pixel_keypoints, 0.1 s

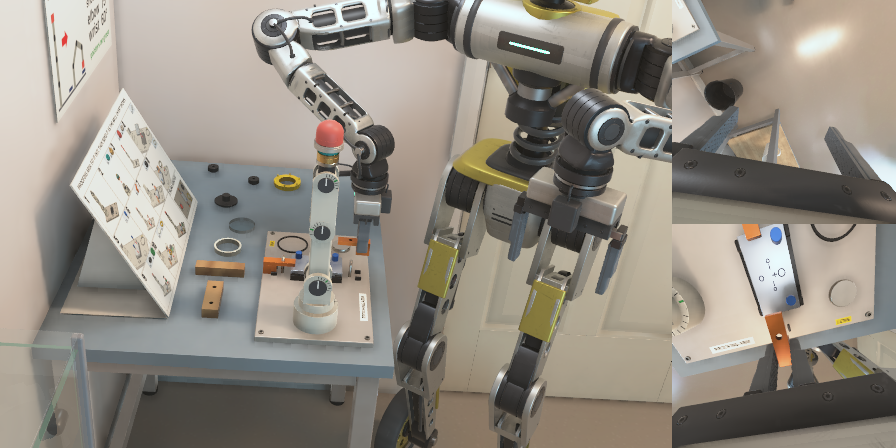R 50 36 1597, -8 86 51, 3 -51 86, 16. L 290 56 1089, -8 86 51, 83 34 -44, 110. Base. Camera 936, 8 -86 -51

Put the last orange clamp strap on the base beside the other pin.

R533452502527539504527528499 L740441500 B500500500
